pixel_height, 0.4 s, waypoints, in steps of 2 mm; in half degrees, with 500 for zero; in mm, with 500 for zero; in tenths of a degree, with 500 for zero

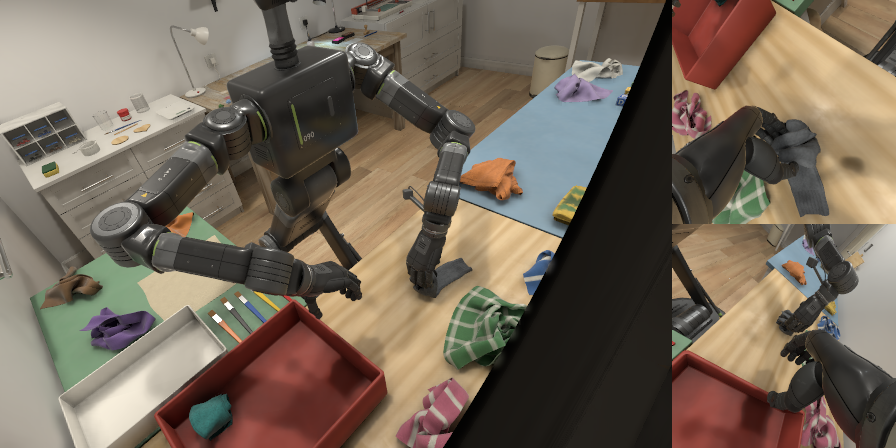R -119 639 512, 1 100 -1, 73 0 68, 60, tips 15 9 124, 21 84 125, 4 84 125, -13 85 122, -28 87 109. L 111 769 687, 28 94 20, 76 -34 55, 44, tips 15 -18 125, 21 -76 126, 4 -76 126, -13 -77 122, -28 -79 109. Base. Camera 1619, -11 64 76, 99 17 0

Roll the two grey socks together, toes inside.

R331300490500500500501t500500500i500501500m500500500r500500500l500500500 L429260433486500519500t500500500r500500500l500500500 B500500500
